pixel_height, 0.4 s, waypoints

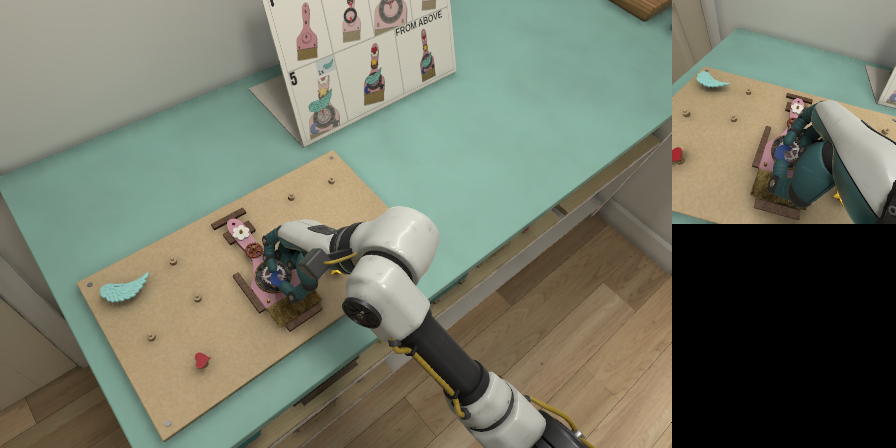R -24 620 312, -38 90 -24, -54 0 84, 11, tips 18 28 107, 17 64 109, 6 45 63, -10 42 56, -22 41 51. Base. Camera 670, 8 83 55, 100 -10 0

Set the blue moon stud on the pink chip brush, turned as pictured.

R270294029500494500489t500506497i502491496m500499501r500500500l500500500 B500501500
